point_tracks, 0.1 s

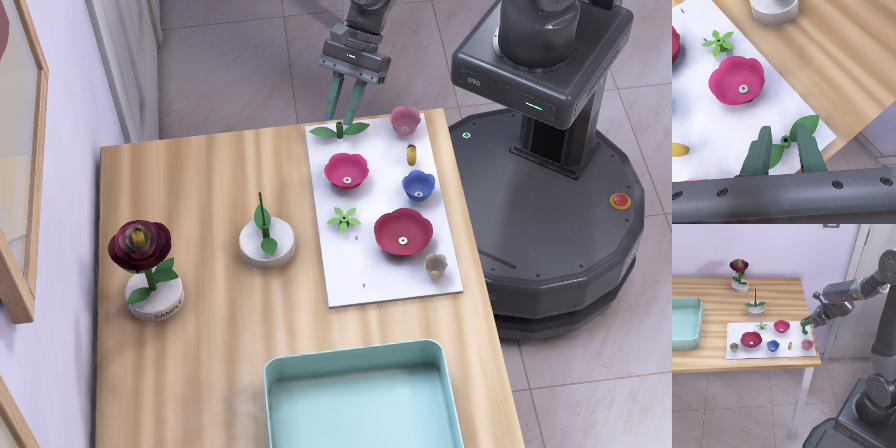R 6 -188 1936, -27 92 28, -89 -35 31, 26. Camera 1477, -4 -61 -79
0: (357.7, 47.0, 1.903)
1: (350.4, 118.3, 1.929)
2: (327.1, 109.9, 1.943)

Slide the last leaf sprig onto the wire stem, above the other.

0: (357.9, 52.3, 1.913)
1: (350.6, 123.2, 1.939)
2: (327.4, 114.8, 1.953)
